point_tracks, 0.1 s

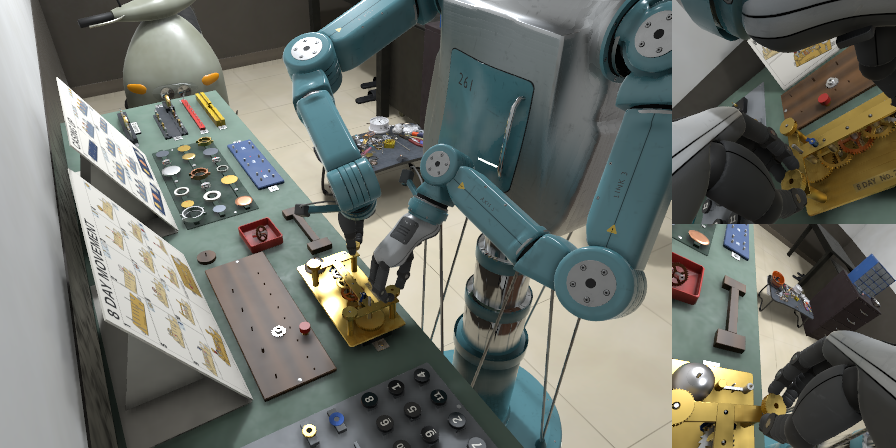R 33 36 1011, 4 81 59, 12 -59 80, 17, tips 16 30 124, 24 63 125, 6 62 125. L 98 108 907, 4 81 59, 73 -43 53, 17, tips 15 -32 124, 24 -64 125, 6 -63 125. Base. Camera 717, -4 -81 -59
0: (350.9, 188.4, 0.940)
1: (351.4, 248.0, 0.996)
2: (353.3, 235.9, 1.025)
3: (0.016, 0.030, 0.124)
4: (0.024, 0.063, 0.125)
5: (0.006, 0.062, 0.125)
10: (393.7, 230.3, 0.836)
11: (399.4, 281.3, 0.917)
12: (384.8, 291.8, 0.897)
13: (0.015, -0.032, 0.124)
14: (0.024, -0.064, 0.125)
15: (0.006, -0.063, 0.125)
base: (0.000, 0.000, 0.000)

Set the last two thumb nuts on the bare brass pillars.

0: (351.2, 190.1, 0.941)
1: (352.1, 247.0, 1.003)
2: (353.3, 239.8, 1.021)
3: (0.015, 0.041, 0.121)
4: (0.023, 0.058, 0.124)
5: (0.006, 0.055, 0.122)
10: (393.6, 232.3, 0.839)
11: (396.5, 285.0, 0.915)
12: (387.7, 291.4, 0.904)
13: (0.016, -0.041, 0.121)
14: (0.023, -0.058, 0.124)
15: (0.006, -0.060, 0.123)
